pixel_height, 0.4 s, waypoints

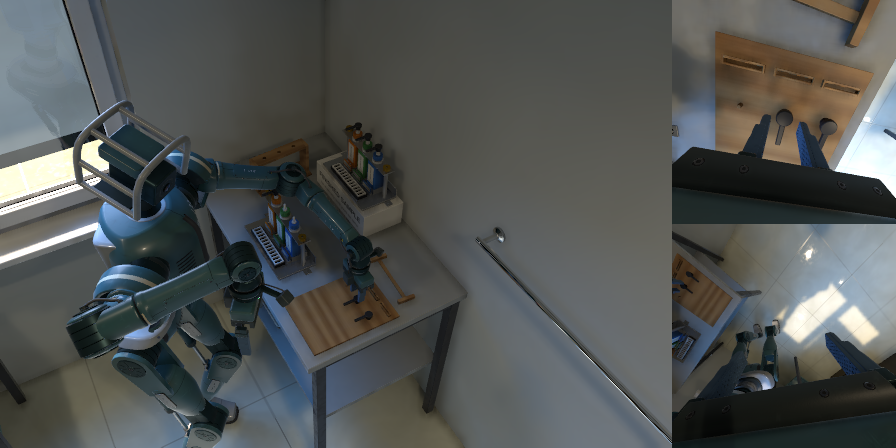R -167 1123 781, 0 100 0, -11 0 -99, 110. L 82 1587 1229, 0 100 0, 48 0 -88, 37. Base. Camera 1640, 1 72 69, 100 -1 0

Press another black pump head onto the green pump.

L356297026501500500500
